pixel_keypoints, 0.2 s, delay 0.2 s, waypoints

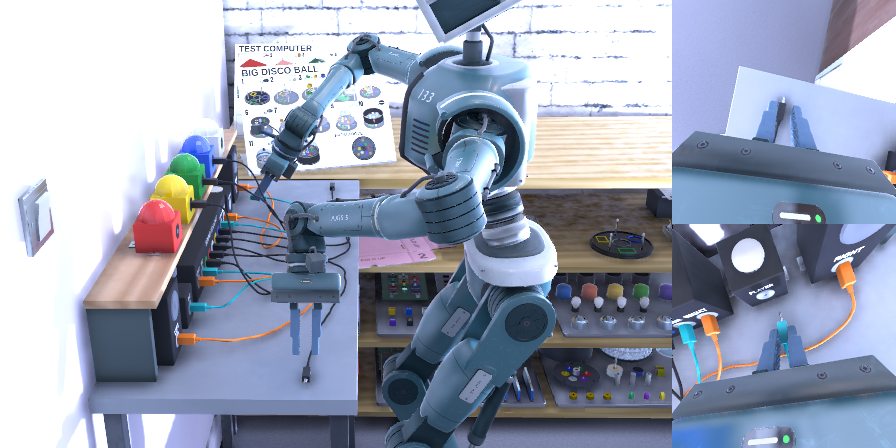R -184 -73 2053, -50 76 41, 16 -39 91, 12. L -49 201 1390, 0 99 -13, -100 0 3, 20. Base. Camera 780, -1 -92 -39

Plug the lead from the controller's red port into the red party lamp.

R437402503413465503415461497 L469574500456684500480684500 B500500500
